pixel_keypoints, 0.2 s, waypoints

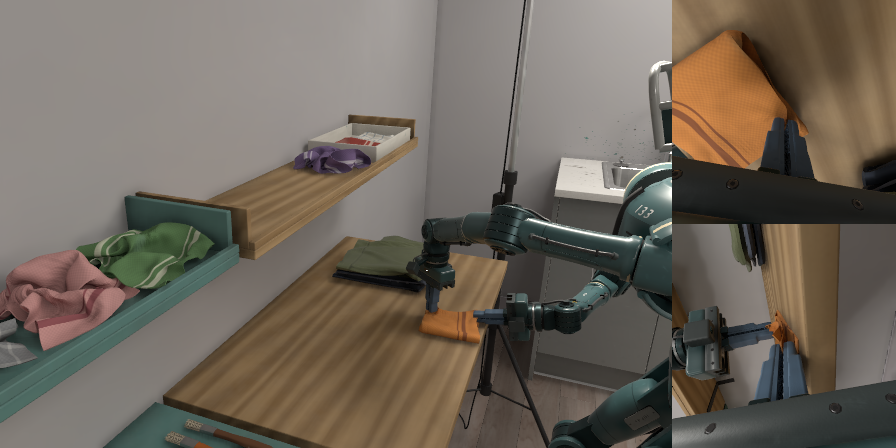R 362 235 1419, -92 5 38, 19 92 35, 3. L 247 212 1442, -1 94 34, -46 -30 83, 2. Base. Camera 1509, 1 -94 -33

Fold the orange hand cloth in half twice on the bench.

R690637500640632501641640499 L596556500589616503598624497 B500500500
